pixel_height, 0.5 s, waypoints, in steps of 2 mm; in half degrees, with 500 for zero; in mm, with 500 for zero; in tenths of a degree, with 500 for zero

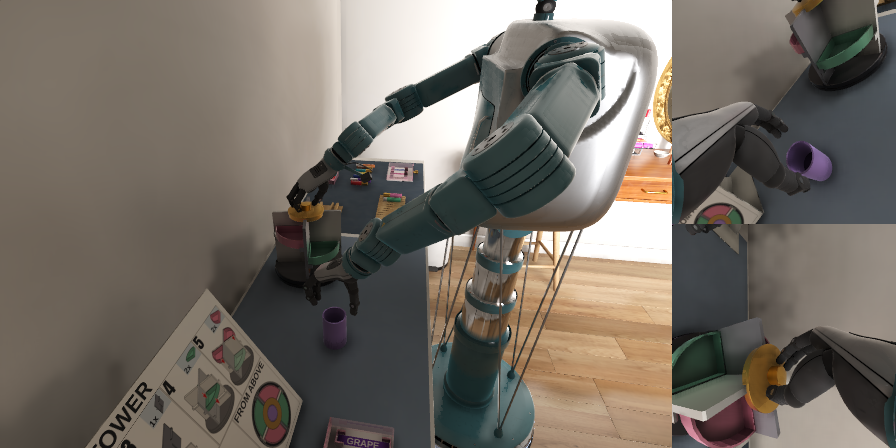R -88 452 907, -25 90 36, -85 -3 -52, 35, tips 15 22 124, 24 73 125, 6 72 125. L -14 551 617, 0 100 0, 90 0 -43, 75, tips 15 -2 125, 24 -92 125, 7 -92 125. Base. Camera 1465, -1 49 87, 100 2 0

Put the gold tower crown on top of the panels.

R305196516500500500529t501485500i500518500m500515500 L334310446500500500493t500497500i500504500m500504500 B500500500
